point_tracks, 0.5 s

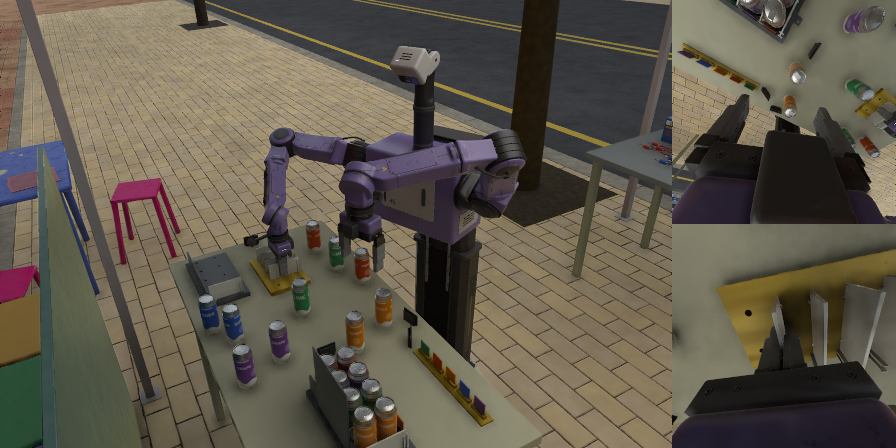R -180 156 1811, 6 87 49, -45 -41 79, 7. L 63 84 1317, 6 87 49, -73 -30 62, 94. Base. Camera 1057, -6 -87 -49
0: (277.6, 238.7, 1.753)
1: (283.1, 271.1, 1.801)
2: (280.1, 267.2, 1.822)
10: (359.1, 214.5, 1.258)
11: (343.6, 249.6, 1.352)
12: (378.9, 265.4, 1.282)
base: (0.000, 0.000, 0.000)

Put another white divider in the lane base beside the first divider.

0: (275.6, 228.2, 1.732)
1: (280.8, 260.8, 1.783)
2: (278.6, 258.0, 1.799)
10: (359.0, 214.6, 1.257)
11: (343.6, 249.7, 1.352)
12: (378.8, 265.5, 1.282)
